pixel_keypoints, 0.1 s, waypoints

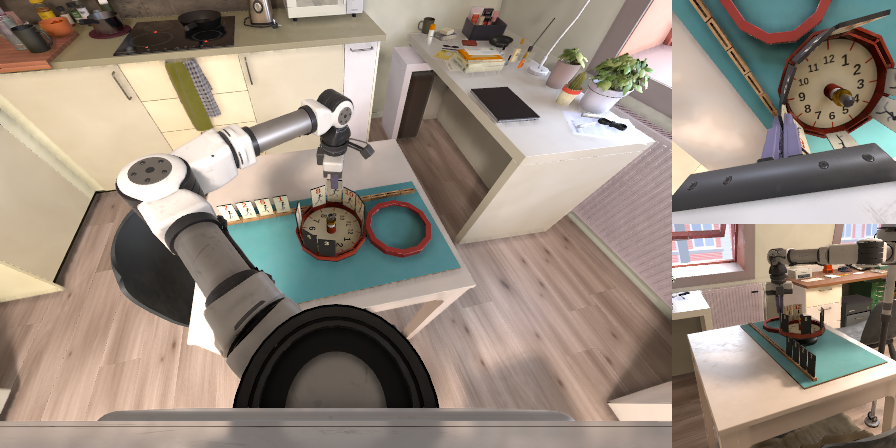R -4 -117 716, 0 59 81, -9 81 -58, 2. Base. Head 0 54. Camera 1421, 0 -59 -81

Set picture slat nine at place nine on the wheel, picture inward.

R498390506498438502498443509 B500500500 E499500
